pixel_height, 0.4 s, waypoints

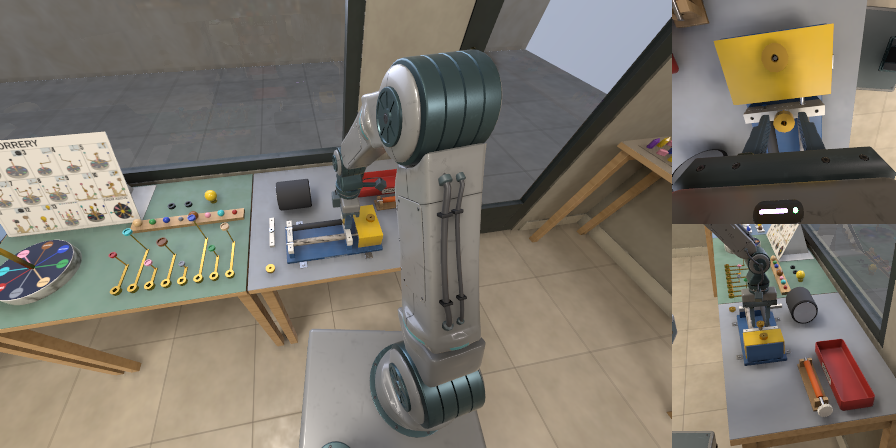R 34 600 490, 0 100 0, 13 0 -99, 37. Base. Camera 695, 0 79 62, 100 0 0

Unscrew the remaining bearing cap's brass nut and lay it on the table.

R346219095500606500500 B500500500
